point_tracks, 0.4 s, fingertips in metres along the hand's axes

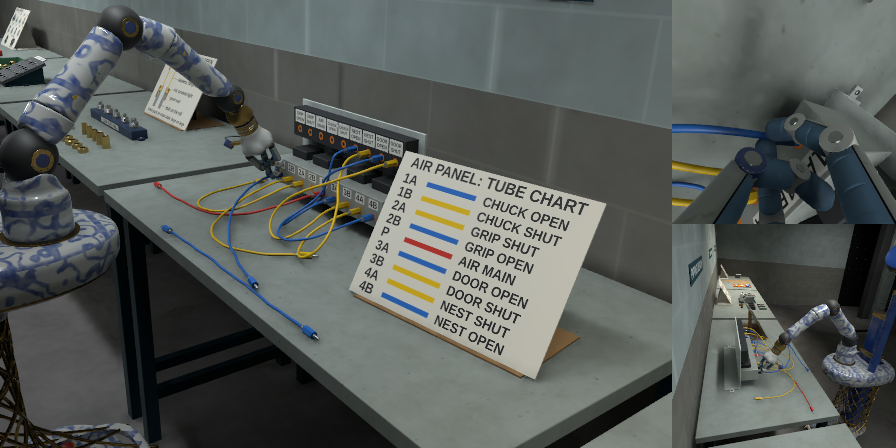R -167 -139 1851, 40 71 58, 71 -64 30, 23, tips 0 28 102, 8 -13 138, -10 -12 139. Base. Camera 609, 2 -93 -36
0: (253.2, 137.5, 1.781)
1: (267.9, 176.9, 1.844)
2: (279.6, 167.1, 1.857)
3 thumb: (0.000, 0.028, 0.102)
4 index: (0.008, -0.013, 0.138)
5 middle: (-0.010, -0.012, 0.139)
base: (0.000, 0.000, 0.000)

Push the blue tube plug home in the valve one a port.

0: (248.7, 140.3, 1.775)
1: (265.1, 178.6, 1.840)
2: (274.7, 170.4, 1.851)
4 index: (-0.010, -0.002, 0.134)
5 middle: (0.009, -0.002, 0.133)
